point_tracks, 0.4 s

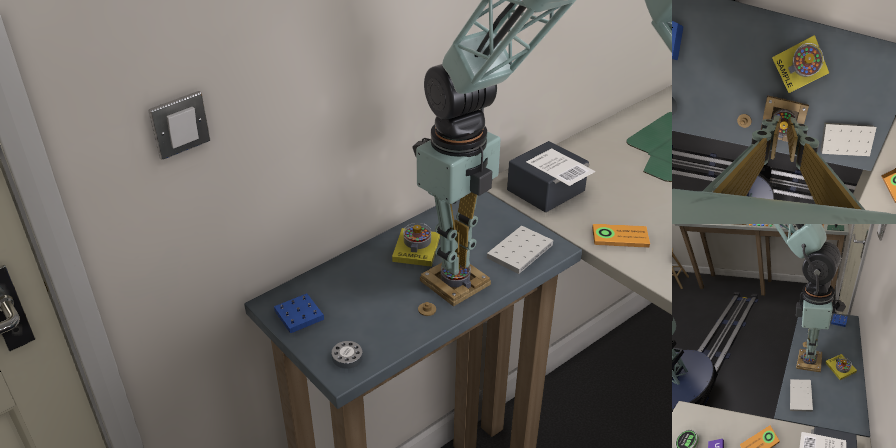R 214 59 1448, 7 80 60, 76 -43 49, 14. Camera 990, -7 -80 -60
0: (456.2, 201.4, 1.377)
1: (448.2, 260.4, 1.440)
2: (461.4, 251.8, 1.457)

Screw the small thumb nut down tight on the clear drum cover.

0: (456.2, 201.4, 1.376)
1: (445.1, 262.2, 1.436)
2: (464.3, 249.9, 1.460)
